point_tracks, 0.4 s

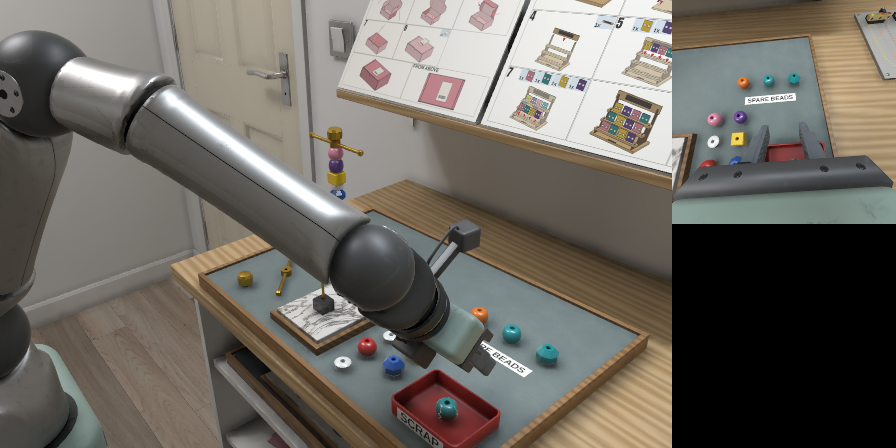R 151 149 680, 54 49 69, 62 33 -72, 42. Camera 525, -4 -90 -44
0: (420.7, 311.3, 0.598)
1: (446.0, 339.3, 0.702)
2: (487.5, 365.1, 0.658)

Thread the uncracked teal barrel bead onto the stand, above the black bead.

0: (461.4, 273.7, 0.659)
1: (479.2, 304.5, 0.763)
2: (519.2, 325.9, 0.719)
